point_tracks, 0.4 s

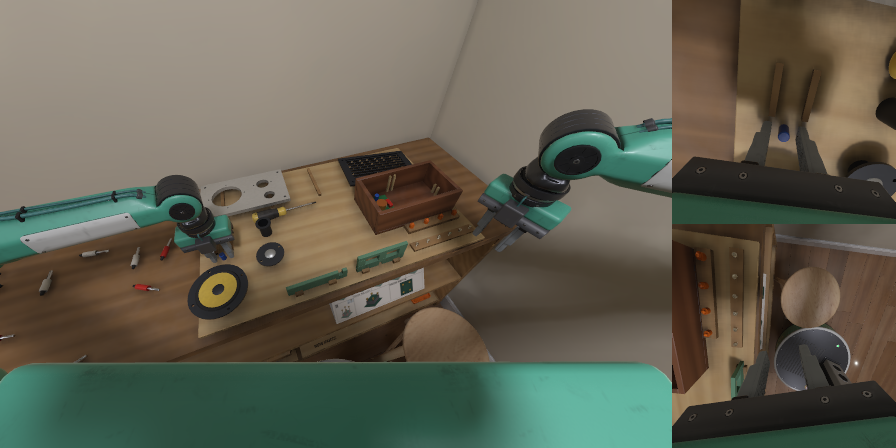R 317 27 459, 0 63 77, 61 61 -50, 39. L -302 83 595, 0 63 77, 94 -26 21, 32. Base. Head 0 50. Camera 541, 0 -63 -77
0: (529.0, 193.2, 0.366)
1: (476.2, 227.4, 0.474)
2: (503.7, 245.9, 0.444)
10: (200.1, 226.0, 0.502)
11: (231.3, 251.3, 0.601)
12: (210.8, 257.0, 0.590)
base: (0.000, 0.000, 0.000)
head: (-0.002, 0.881)

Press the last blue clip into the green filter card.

0: (529.3, 193.2, 0.366)
1: (476.3, 227.4, 0.473)
2: (503.8, 246.0, 0.444)
10: (200.5, 226.4, 0.504)
11: (225.4, 253.3, 0.599)
12: (217.5, 255.5, 0.594)
